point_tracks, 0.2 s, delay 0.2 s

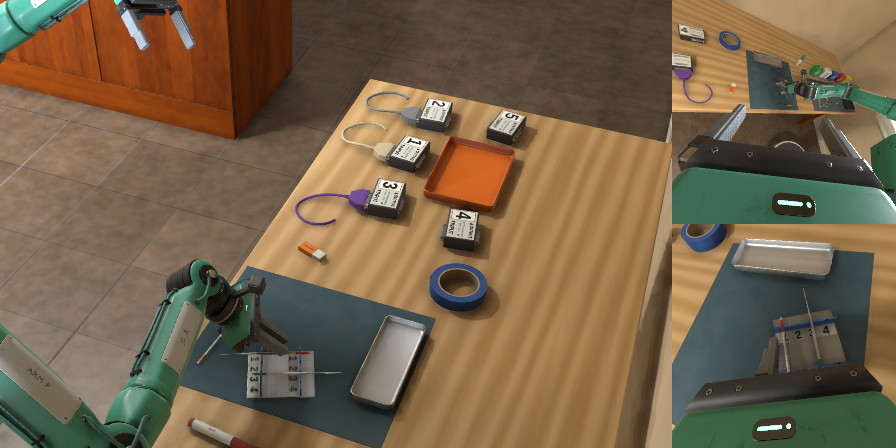R -101 217 1714, 68 55 49, 3 65 -76, 15. L -314 -338 1763, 46 88 -15, -57 16 -80, 110. Camera 1312, 2 -77 -64
0: (230.3, 309.7, 1.655)
1: (279.1, 335.9, 1.728)
2: (278.8, 350.3, 1.701)
10: (137.9, -13.6, 1.780)
11: (139.8, 41.0, 1.710)
12: (190.0, 40.3, 1.815)

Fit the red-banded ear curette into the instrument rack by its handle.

0: (205.1, 280.8, 1.609)
1: (256.1, 309.2, 1.682)
2: (255.5, 323.5, 1.655)
10: (137.8, -13.5, 1.780)
11: (139.8, 41.1, 1.710)
12: (190.0, 40.3, 1.815)
